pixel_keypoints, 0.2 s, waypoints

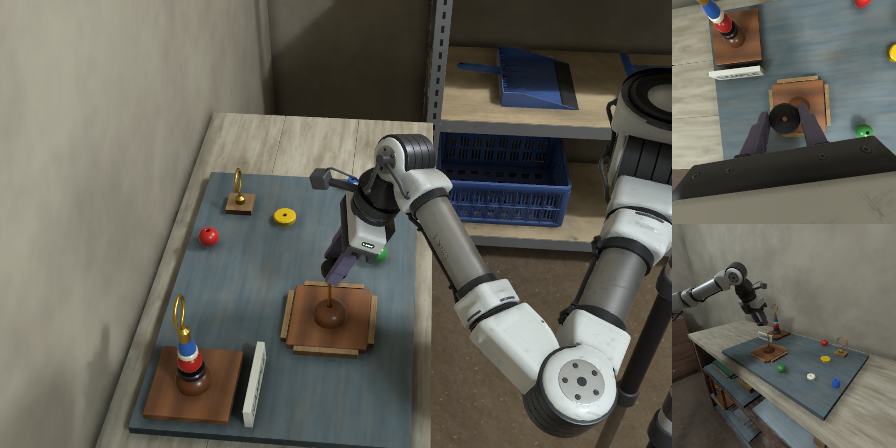R -3 62 1201, -43 67 61, -3 -69 73, 40. Base. Camera 1045, -1 -73 -68

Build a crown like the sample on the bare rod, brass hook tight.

R528464513493560516493526510 B500500500
